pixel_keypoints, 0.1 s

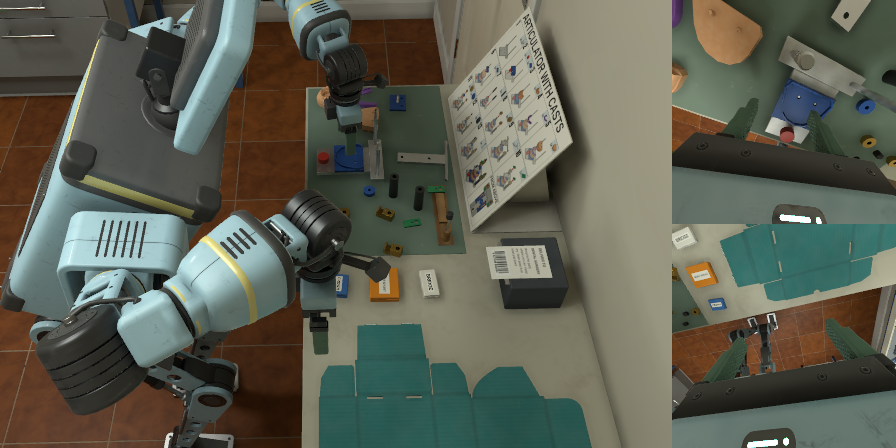R -23 132 1088, 1 63 78, 2 78 -63, 110. L 23 -194 1640, 2 62 78, 21 76 -61, 69. Base. Camera 1206, -1 -63 -78

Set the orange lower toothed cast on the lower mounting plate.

R481559500483575500484686500 L504285515515363516495329512 B500500500
